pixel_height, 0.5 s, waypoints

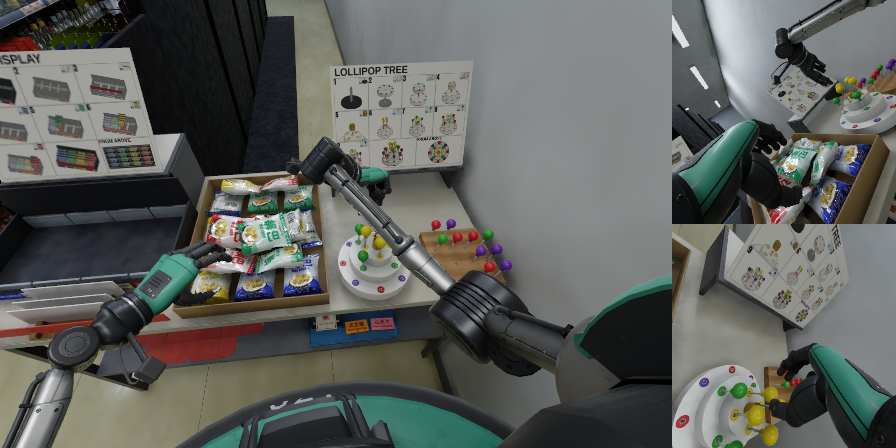R 84 478 444, 33 93 -17, 52 -3 86, 35, tips 15 22 124, 24 71 125, 6 72 126, -10 41 66, -21 39 59. L -237 489 268, 27 82 50, -40 57 -72, 64, tips 15 -7 124, 21 -86 125, 4 -86 125, -12 -87 121, -27 -89 109. Base. Camera 676, 0 77 63, 100 0 0

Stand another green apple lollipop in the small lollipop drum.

R443215149522506515499t500500500i500500500m500500500r500500500l501500500 L216275187500500500499t501500500i500499500m499500500r500500500 B500500500
